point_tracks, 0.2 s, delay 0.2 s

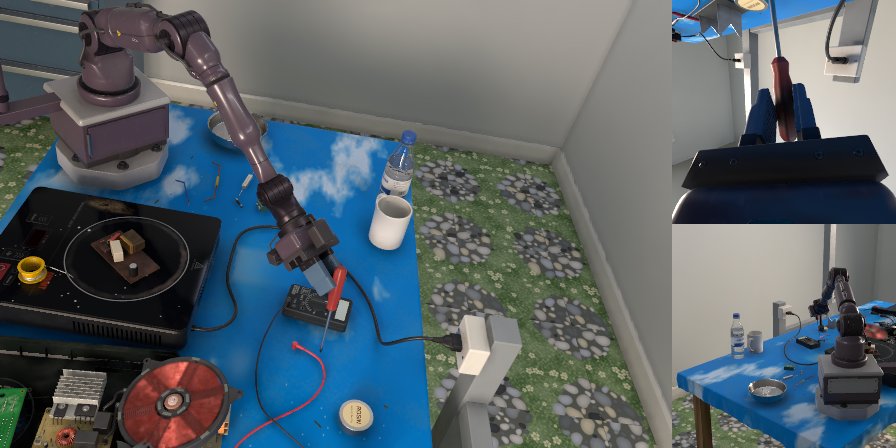R -10 98 1061, 52 85 -10, 57 -26 78, 21. Camera 1644, 17 -74 -65
0: (292.7, 221.1, 1.073)
1: (322.2, 285.4, 1.045)
2: (336.3, 277.3, 1.077)

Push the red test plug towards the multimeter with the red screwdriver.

0: (295.1, 209.8, 1.061)
1: (328.6, 272.6, 1.043)
2: (335.5, 268.7, 1.059)
